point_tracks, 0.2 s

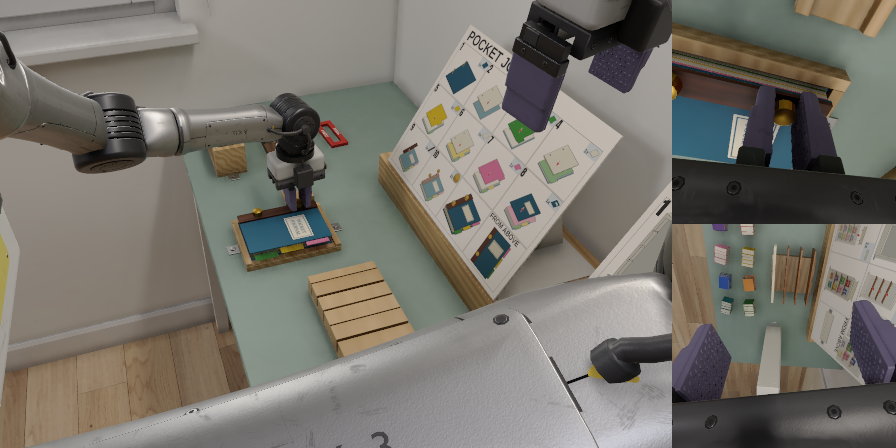R 186 -108 495, -6 70 71, 82 -37 43, 94. L -74 -48 1205, 0 78 63, 91 -26 32, 17. Base. Camera 768, 0 -78 -62
0: (631.5, -71.8, 0.409)
1: (521.4, 107.1, 0.470)
2: (616.9, 66.5, 0.519)
10: (293.9, 144.4, 1.129)
11: (305.5, 195.7, 1.211)
12: (287.6, 200.6, 1.199)
base: (0.000, 0.000, 0.000)

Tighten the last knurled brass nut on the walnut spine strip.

0: (631.5, -71.6, 0.409)
1: (521.4, 107.4, 0.470)
2: (616.9, 66.7, 0.519)
10: (293.7, 144.7, 1.129)
11: (301.8, 198.7, 1.203)
12: (291.2, 198.3, 1.204)
